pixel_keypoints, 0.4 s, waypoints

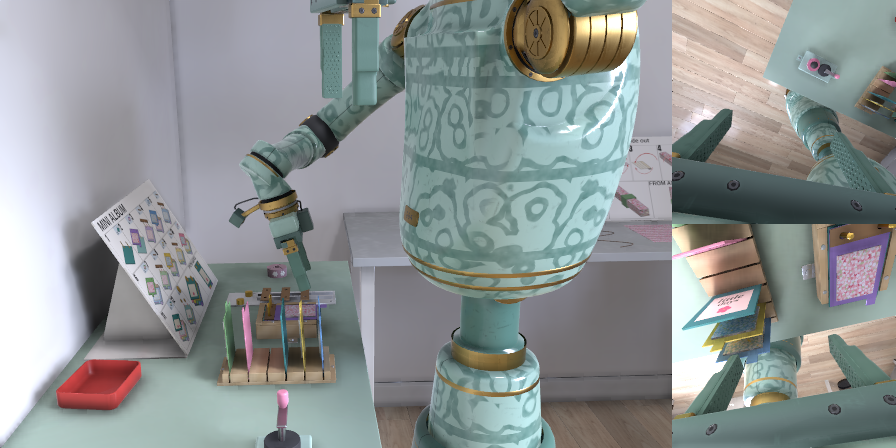R -59 91 1178, 30 92 25, -4 -25 97, 95. L 10 -131 625, 1 97 25, -24 -24 94, 110. Base. Camera 1321, -1 -97 -25

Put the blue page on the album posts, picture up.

R449499448478610444477574454 L509119500494294500529302500 B500500500
